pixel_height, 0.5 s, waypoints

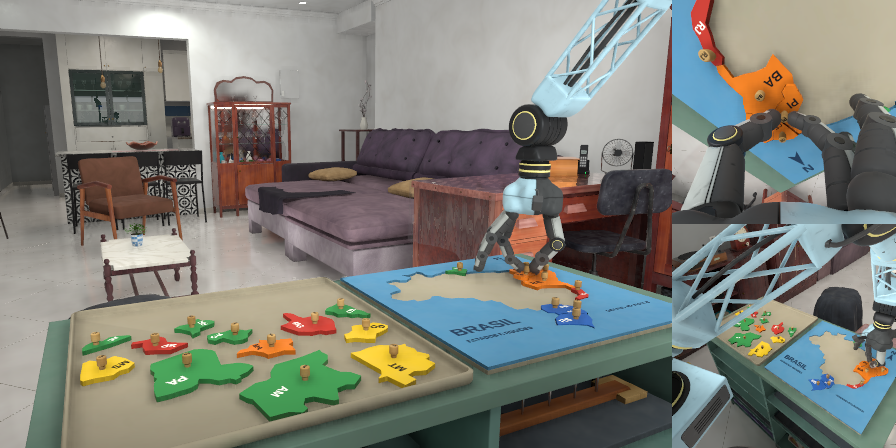R 391 285 1049, -2 100 0, -95 -2 30, 6, tips 0 -16 176, 30 94 176, 0 14 177, -30 94 177. Base. Camera 326, 0 19 98, 100 1 0

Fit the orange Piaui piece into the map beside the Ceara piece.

R527263039500500500494t500511496i500500500m500484493r500500500 B500500500
